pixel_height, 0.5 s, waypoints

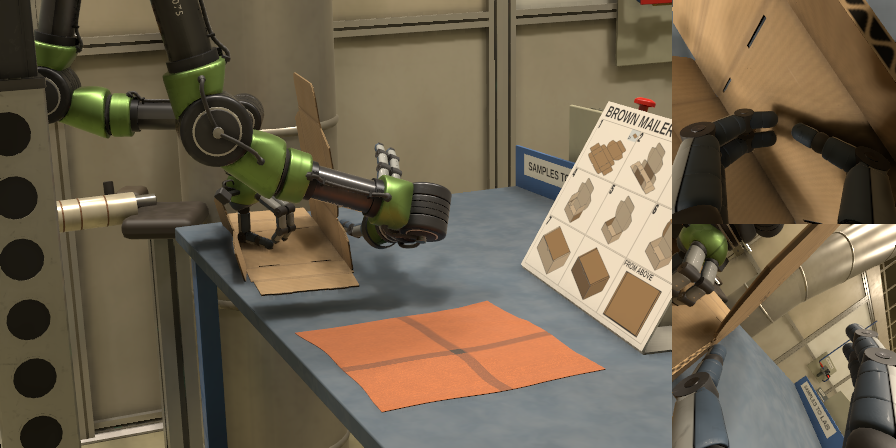R 33 412 1851, -22 -23 95, 50 -86 -9, 126, tips 0 -75 145, 12 74 146, -12 74 147. L -126 524 1923, 44 84 -31, -69 54 49, 14, tips 0 16 130, 12 -14 130, -12 -14 131. Base. Camera 536, -1 25 97, 100 4 0

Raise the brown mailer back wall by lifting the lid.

R356190122495501500500t500495498i500499501m500501500 L275248004500499500519t500519508i500499500m500499500 B500500500
